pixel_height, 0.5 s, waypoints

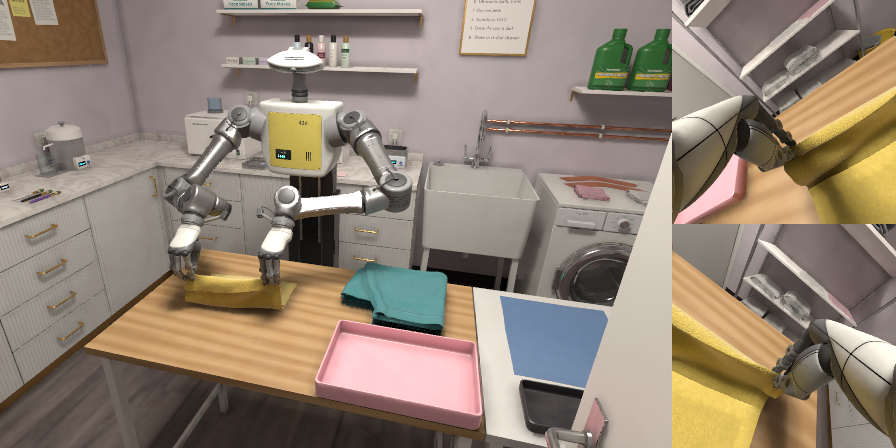R -417 621 1042, -2 99 -11, -20 -11 -97, 0, tips 16 35 134, 25 50 134, 3 53 135, -11 51 131. L -178 605 1001, -3 99 -11, 22 11 97, 0, tips 17 -41 134, 27 -56 136, 2 -53 134, -11 -49 131. Base. Camera 730, 1 40 92, 100 -2 0

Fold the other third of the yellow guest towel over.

R197269104501500500500t505541480i493480489m502488494r500501500 L275271120501500500500t505461479i492526487m503511494r500497501 B500500500
